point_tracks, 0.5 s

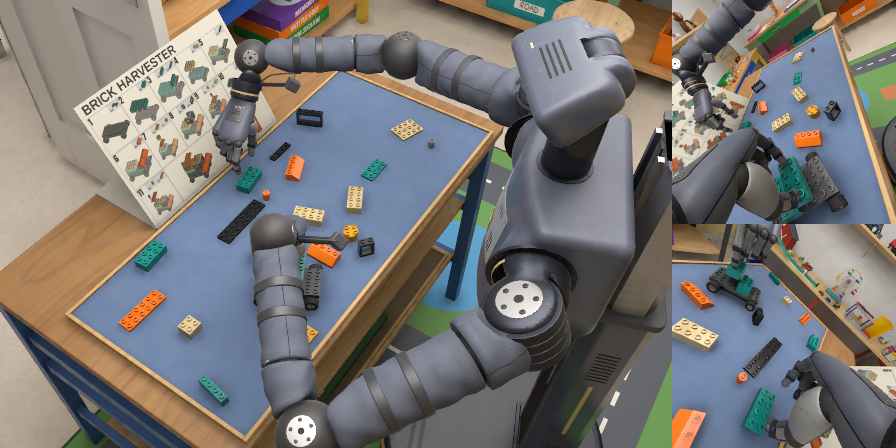R -199 -138 1481, 1 65 76, -40 70 -59, 28, tips 15 17 125, 15 77 126, 6 44 74, -10 40 66, -22 39 59. L -73 67 1277, 0 65 76, -9 76 -65, 21, tips 15 -23 125, 15 -73 125, 6 -45 63, -10 -43 56, -22 -42 51. Base. Camera 1859, 0 -65 -76
0: (237.1, 117.0, 1.390)
1: (248.8, 152.3, 1.496)
2: (238.1, 166.6, 1.467)
3: (0.015, 0.017, 0.125)
4: (0.015, 0.077, 0.126)
5: (0.006, 0.044, 0.074)
6: (-0.010, 0.040, 0.066)
7: (-0.022, 0.039, 0.059)
10: (292.7, 216.8, 1.185)
11: (294.6, 267.7, 1.263)
12: (297.4, 250.4, 1.290)
13: (0.015, -0.023, 0.125)
14: (0.015, -0.073, 0.125)
15: (0.006, -0.045, 0.063)
16: (-0.010, -0.043, 0.056)
17: (-0.022, -0.042, 0.051)
base: (0.000, 0.000, 0.000)

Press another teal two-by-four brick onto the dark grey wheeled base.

0: (237.2, 116.9, 1.390)
1: (248.8, 152.2, 1.496)
2: (238.2, 166.5, 1.467)
6: (-0.010, 0.041, 0.066)
7: (-0.021, 0.039, 0.058)
10: (285.2, 216.8, 1.188)
11: (293.8, 264.7, 1.269)
12: (295.5, 253.9, 1.286)
13: (0.015, -0.027, 0.124)
14: (0.015, -0.068, 0.124)
15: (0.006, -0.044, 0.066)
16: (-0.010, -0.042, 0.058)
17: (-0.021, -0.041, 0.053)
